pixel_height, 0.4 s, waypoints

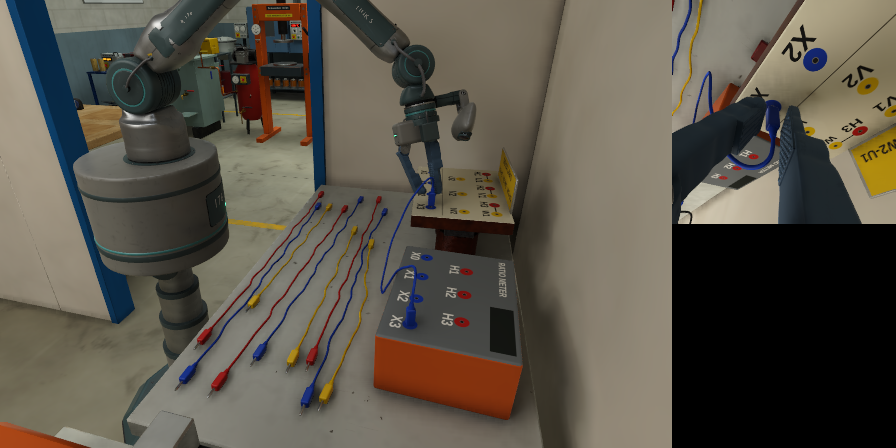R 201 345 826, 20 94 -29, 97 -15 16, 19. Base. Camera 532, -1 46 89, 100 2 0

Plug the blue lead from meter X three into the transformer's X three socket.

R433186190496501499500 B500500500
